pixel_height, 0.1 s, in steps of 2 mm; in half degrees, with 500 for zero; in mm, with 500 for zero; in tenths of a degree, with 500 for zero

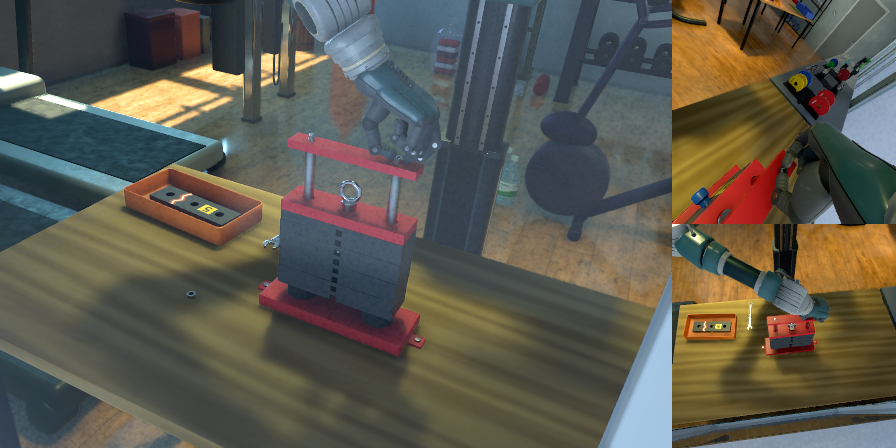R 107 318 730, -1 100 0, 99 1 -17, 2, tips 18 34 106, 18 58 109, 7 45 63, -10 42 56, -22 41 51. Base. Camera 1395, 4 49 87, 100 -7 0

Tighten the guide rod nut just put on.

R397163538499527498498t501507497i502491495m500500500r500500500l501500500 B500500500
